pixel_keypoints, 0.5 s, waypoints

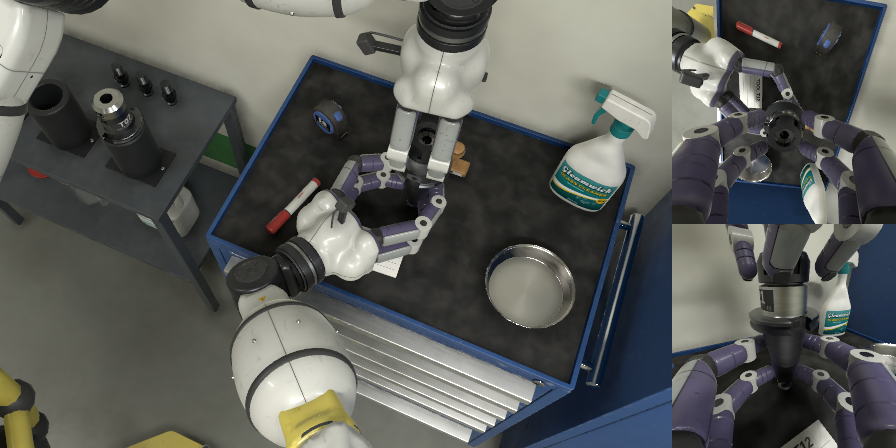R 136 -68 1087, 75 -51 42, 65 68 -34, 52, tips 30 -38 234, 29 40 234, -29 31 233, -29 -29 232. L 140 -134 962, 1 43 90, 29 -86 41, 56, tips 30 41 235, 29 -41 235, -29 -41 235, -29 41 235. Camera 1987, -1 -43 -90

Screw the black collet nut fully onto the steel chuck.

R526494501565425497587458502t500531488i501458484m501472490r501530487 L598298500581352494597389506t500487500i500514500m500513500r500487500
